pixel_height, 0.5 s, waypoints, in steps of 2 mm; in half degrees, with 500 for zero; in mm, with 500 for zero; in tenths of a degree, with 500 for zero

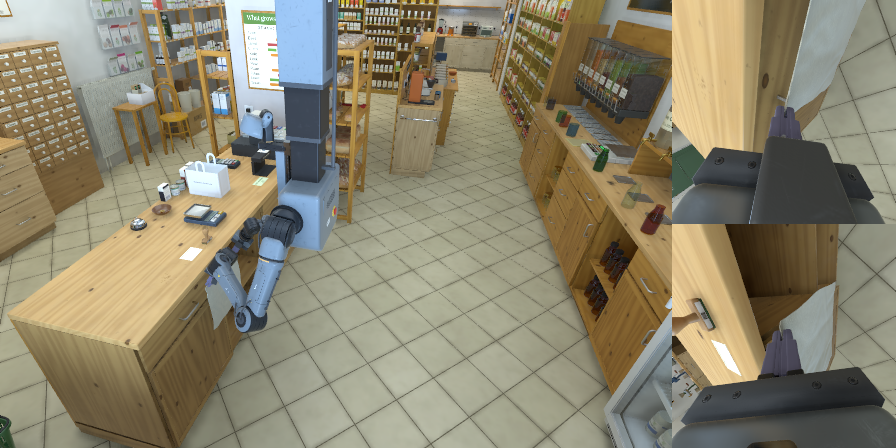R -496 1176 1568, -54 83 13, 81 56 -19, 2. L -555 1175 1323, -54 83 13, 81 56 -19, 2. Base. Camera 2050, 1 54 84, 100 -2 0

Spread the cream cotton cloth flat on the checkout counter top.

R233250437500500500498 L208282438500500500498 B499655502
